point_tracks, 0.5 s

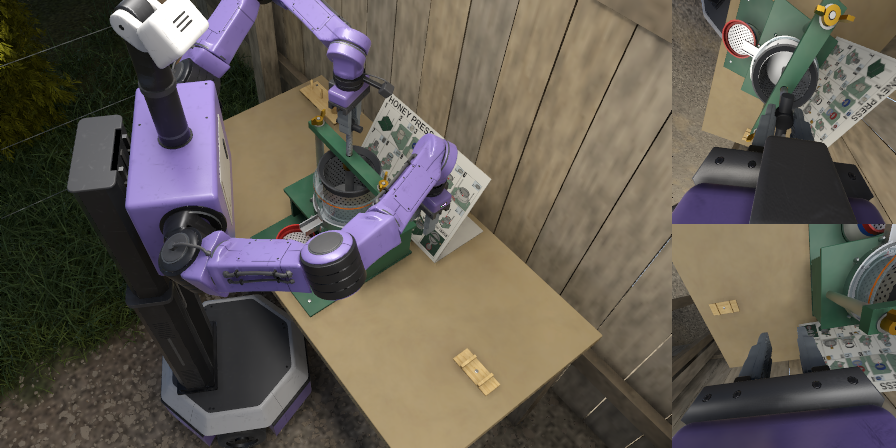R 192 -6 1284, 1 59 81, -60 -64 48, 38. L 32 -234 1345, 3 60 80, 58 -66 47, 25. Base. Camera 1394, -1 -59 -80
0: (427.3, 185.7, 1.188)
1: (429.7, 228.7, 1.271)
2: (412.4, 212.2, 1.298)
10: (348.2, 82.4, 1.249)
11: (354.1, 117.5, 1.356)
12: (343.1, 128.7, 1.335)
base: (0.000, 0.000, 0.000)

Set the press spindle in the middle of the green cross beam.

0: (427.4, 185.4, 1.188)
1: (429.8, 228.5, 1.271)
2: (412.5, 212.0, 1.299)
10: (348.4, 83.3, 1.251)
11: (359.7, 112.3, 1.369)
12: (337.3, 135.3, 1.326)
